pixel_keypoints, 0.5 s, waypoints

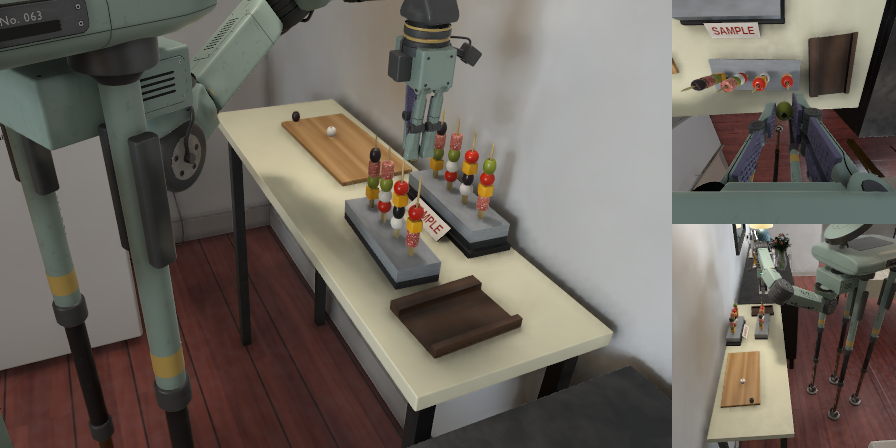R 117 -121 888, -4 85 53, 35 51 -79, 20. Base. Camera 598, 4 -85 -53

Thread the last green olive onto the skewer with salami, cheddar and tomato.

R595278513580387509591402513 B500500500
